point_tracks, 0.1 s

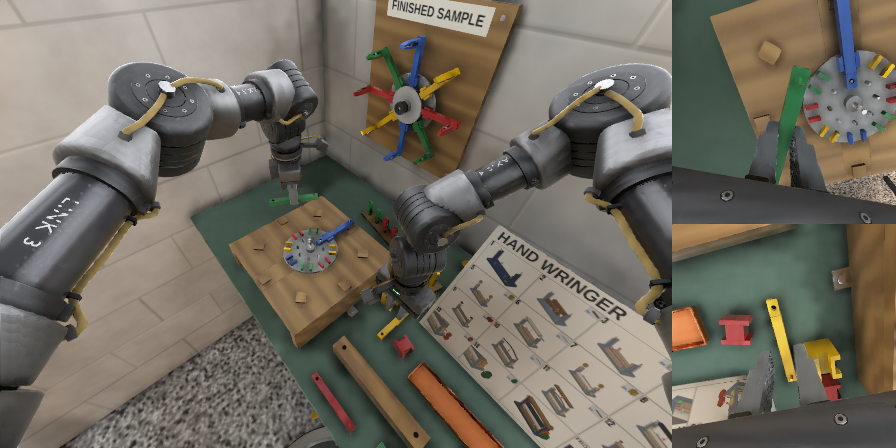R 135 192 614, -1 67 74, -64 -57 52, 21. L -110 -70 712, 0 68 73, 19 72 -67, 13. Base. Head 0 47. Camera 668, 0 -68 -73
0: (405.4, 280.6, 0.525)
1: (401.9, 315.0, 0.603)
2: (388.3, 301.7, 0.624)
10: (286.8, 156.8, 0.624)
11: (293.3, 200.4, 0.701)
12: (292.2, 192.2, 0.723)
base: (0.000, 0.000, 0.000)
head: (-0.001, 0.822)

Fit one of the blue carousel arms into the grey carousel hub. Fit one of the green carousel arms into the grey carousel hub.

0: (406.2, 283.5, 0.526)
1: (402.7, 317.7, 0.604)
2: (389.1, 304.3, 0.625)
10: (295.0, 162.2, 0.633)
11: (301.9, 202.7, 0.715)
12: (297.9, 198.5, 0.726)
